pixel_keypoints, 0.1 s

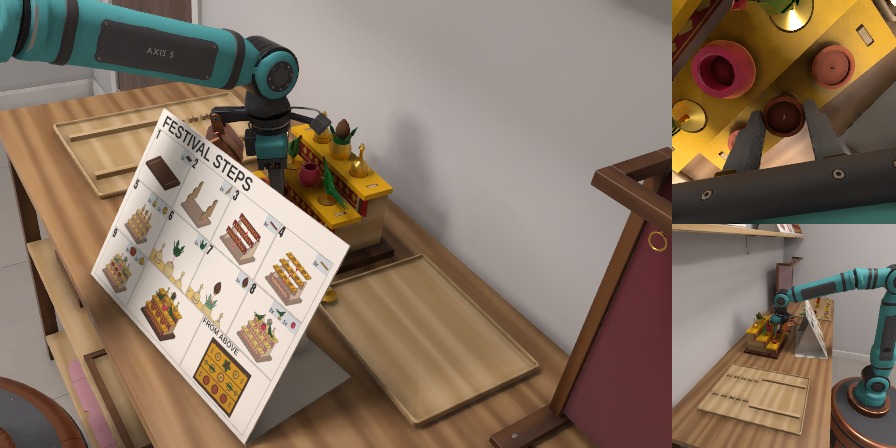R -99 -60 1216, 5 81 59, 3 59 -81, 38. Base. Camera 1543, 10 -80 -59

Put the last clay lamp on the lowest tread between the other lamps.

R435369509442448505441471512 B500500500
